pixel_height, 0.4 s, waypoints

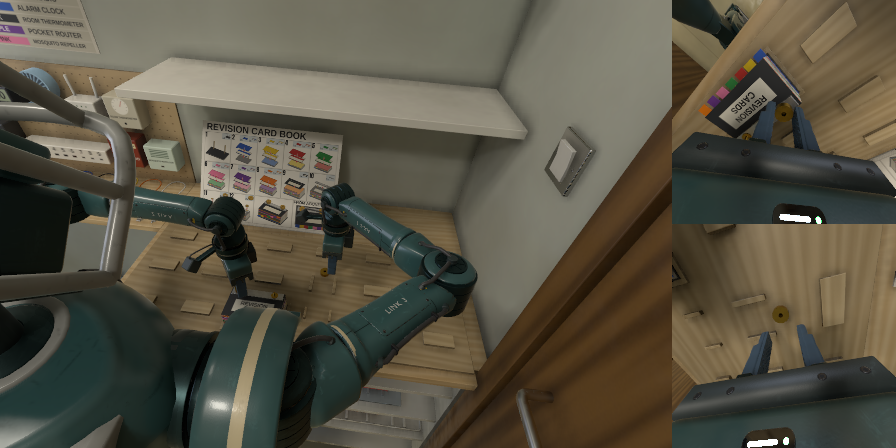R 30 645 589, 0 100 -1, 12 1 99, 36. L -185 621 484, 1 100 0, -49 1 87, 25. Base. Camera 700, 4 65 76, 100 -6 0

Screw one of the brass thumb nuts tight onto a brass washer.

R332262055 L239286080500547500494 B500500500
